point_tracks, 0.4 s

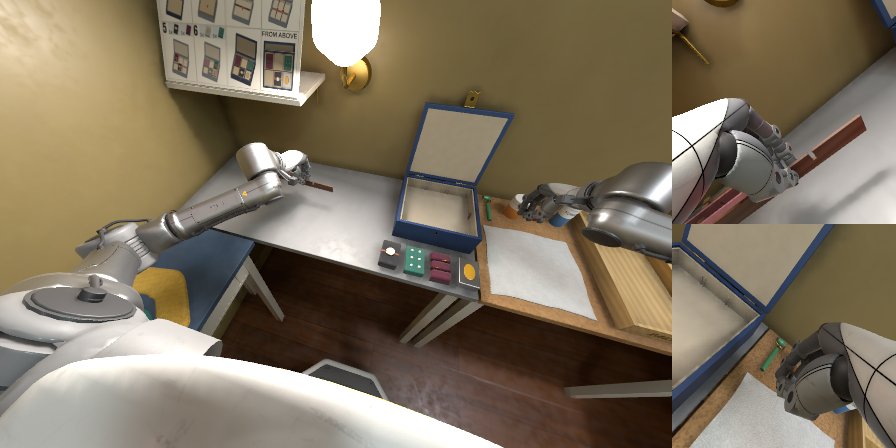R 517 -13 600, 0 63 78, 20 -77 61, 0, tips 21 63 125, 25 79 135, 7 62 135, -12 52 128. L -110 -150 759, 11 42 90, -41 85 -34, 0, tips 17 -44 134, 25 -59 135, 6 -58 135, -11 -47 60. Base. Camera 605, 0 -63 -78
0: (563.4, 184.2, 0.507)
1: (529.1, 221.1, 0.594)
2: (526.6, 215.4, 0.606)
3: (0.021, 0.063, 0.125)
4: (0.025, 0.079, 0.135)
5: (0.007, 0.062, 0.135)
6: (-0.012, 0.052, 0.128)
10: (292.5, 154.1, 0.650)
11: (301.0, 181.0, 0.755)
12: (303.7, 176.4, 0.762)
13: (0.017, -0.044, 0.134)
14: (0.025, -0.059, 0.135)
15: (0.006, -0.058, 0.135)
16: (-0.011, -0.047, 0.060)
base: (0.000, 0.000, 0.000)

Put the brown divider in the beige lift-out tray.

0: (563.7, 184.3, 0.506)
1: (529.2, 221.1, 0.594)
2: (526.8, 215.5, 0.606)
6: (-0.012, 0.052, 0.129)
10: (324.4, 154.7, 0.623)
11: (328.1, 184.0, 0.726)
12: (330.6, 179.3, 0.733)
13: (0.015, -0.063, 0.126)
14: (0.023, -0.050, 0.131)
15: (0.006, -0.050, 0.130)
